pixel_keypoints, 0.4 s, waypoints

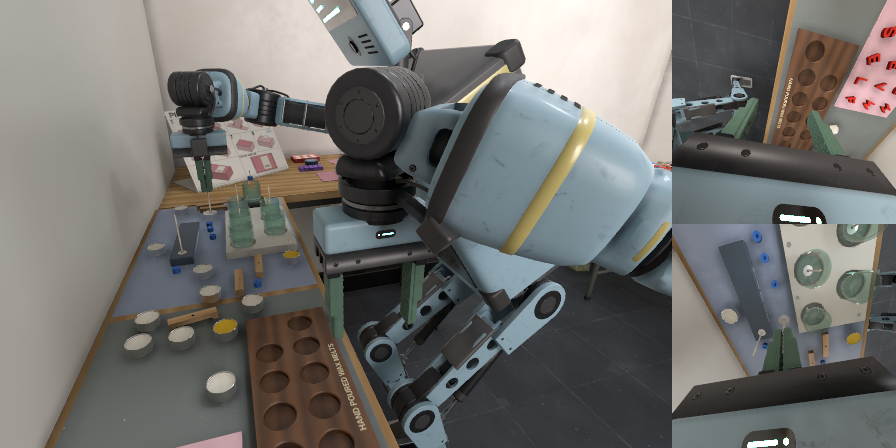R -295 -87 847, 1 92 39, 96 -12 25, 2. L 39 97 391, 2 92 40, -96 12 -24, 70. Base. Camera 408, -2 -92 -40

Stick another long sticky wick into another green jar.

R421350548423428547429426545 L539478500 B500500500
